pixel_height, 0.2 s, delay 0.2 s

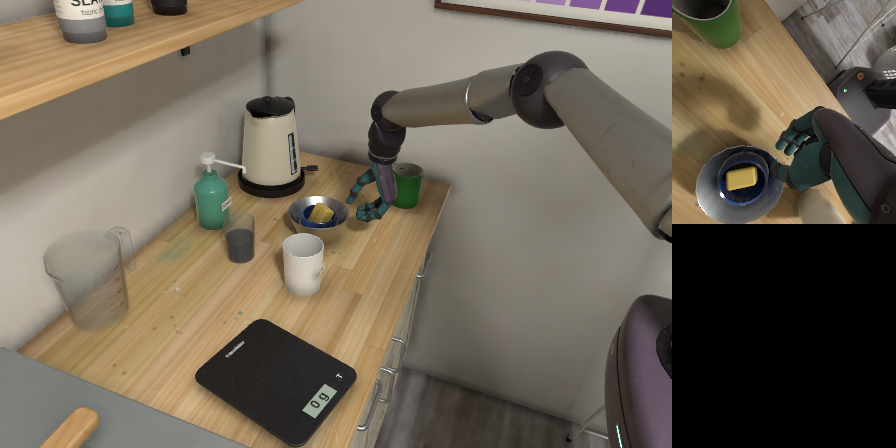R 77 583 940, -65 75 12, 74 66 -10, 16, tips 15 31 124, 21 62 125, 4 62 125, -12 63 122, -28 65 109. Camera 681, 3 56 83, 100 -5 0

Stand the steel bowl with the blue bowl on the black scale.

R356205094499508504499t500500500i500499500m500500500r500500500l500500500
